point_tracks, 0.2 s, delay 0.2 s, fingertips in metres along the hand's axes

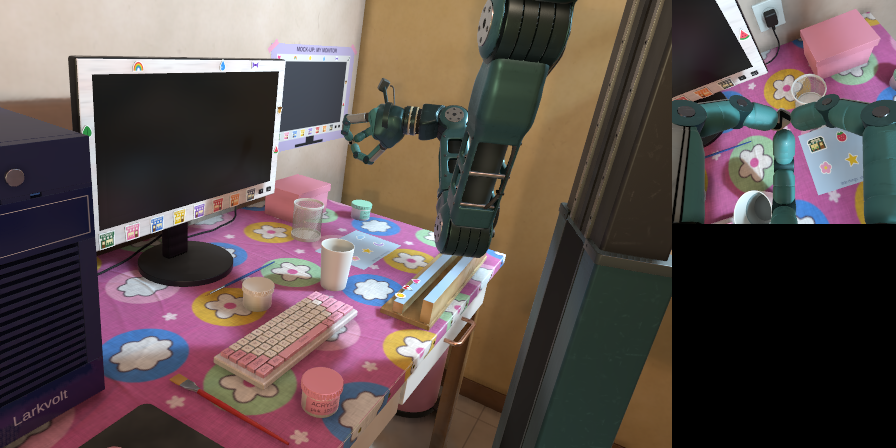R 35 -189 1179, -68 22 70, 69 50 52, 13, tips 0 -15 137, 13 8 136, -13 7 137. Base. Camera 548, 11 -93 -36
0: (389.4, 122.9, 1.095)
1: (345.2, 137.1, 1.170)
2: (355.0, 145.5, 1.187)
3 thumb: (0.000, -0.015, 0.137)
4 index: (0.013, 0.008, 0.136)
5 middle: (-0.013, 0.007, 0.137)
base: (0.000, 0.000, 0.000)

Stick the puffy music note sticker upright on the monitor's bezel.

0: (365.8, 95.9, 1.106)
1: (319.8, 97.7, 1.170)
2: (324.5, 102.9, 1.185)
3 thumb: (0.000, -0.013, 0.135)
4 index: (0.010, 0.006, 0.134)
5 middle: (-0.010, 0.005, 0.134)
